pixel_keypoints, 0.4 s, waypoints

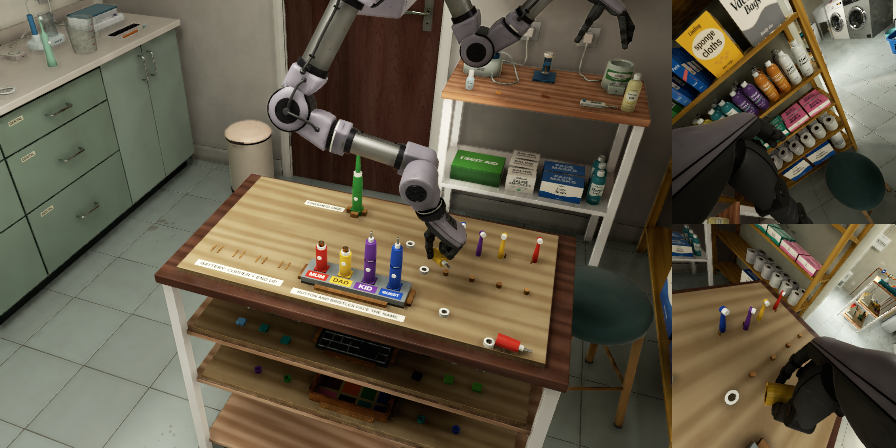R 238 72 1350, -19 75 63, 98 19 7, 10, tips 13 30 123, 22 65 125, 5 45 63, -12 43 56, -28 40 51. L 703 -485 1535, 0 82 58, -94 -20 28, 96, tips 15 12 123, 26 -105 124, 5 -106 125, -16 -106 122, -40 -102 103. Base. Camera 953, 0 -82 -58

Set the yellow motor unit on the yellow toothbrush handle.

R602449504580518484589521482t506523492i498478491m500499501r500500500l500499501 L775156500 B500500500
